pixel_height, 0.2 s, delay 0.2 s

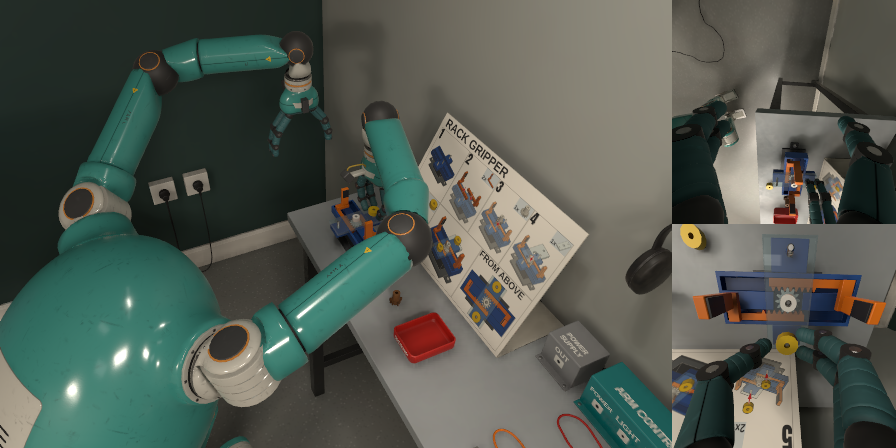R 84 860 984, -1 100 0, -48 0 88, 26, tips 0 -22 145, 12 21 146, -12 21 146. L -85 795 1156, 0 100 0, 91 0 42, 123, tips 0 71 146, 12 -70 146, -12 -70 146. Base. Camera 946, 0 68 74, 100 0 0

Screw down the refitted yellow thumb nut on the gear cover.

R374207087501398500499t500500500i500500500m500500500 L300140152500500500499t500500500i500500500m500500500 B500500500
